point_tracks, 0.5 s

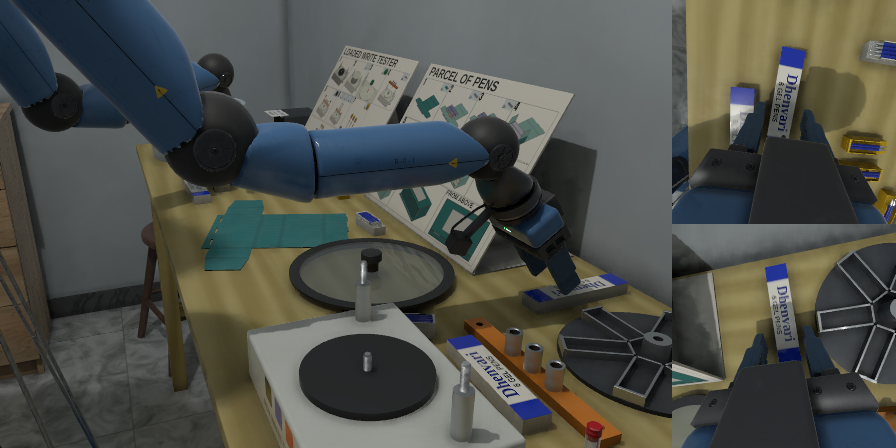R 294 66 838, 52 70 49, 37 33 -87, 50. L -263 -135 1372, -10 74 67, 95 -12 28, 50. Base. Camera 413, -1 -93 -36
0: (518.1, 209.1, 0.779)
1: (534.6, 261.6, 0.868)
2: (569.8, 282.5, 0.807)
10: (215.2, 116.1, 1.292)
11: (232.4, 160.7, 1.382)
12: (200.6, 163.6, 1.363)
base: (0.000, 0.000, 0.000)

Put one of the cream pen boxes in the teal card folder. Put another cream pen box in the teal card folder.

0: (522.7, 228.7, 0.791)
1: (538.7, 278.6, 0.880)
2: (573.4, 300.5, 0.819)
10: (215.5, 129.0, 1.313)
11: (232.5, 172.2, 1.403)
12: (201.2, 175.1, 1.384)
